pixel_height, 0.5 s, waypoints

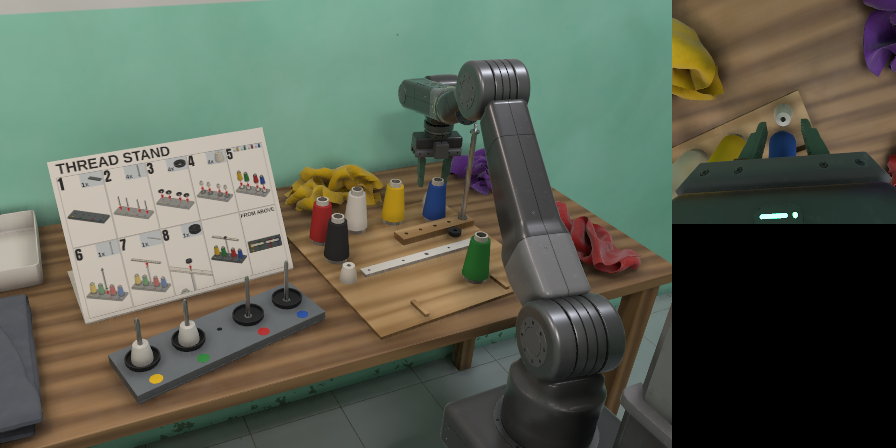R 256 699 1448, 0 100 0, 99 0 16, 48. Base. Camera 777, 2 50 87, 100 -3 0

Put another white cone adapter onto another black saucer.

R428198028
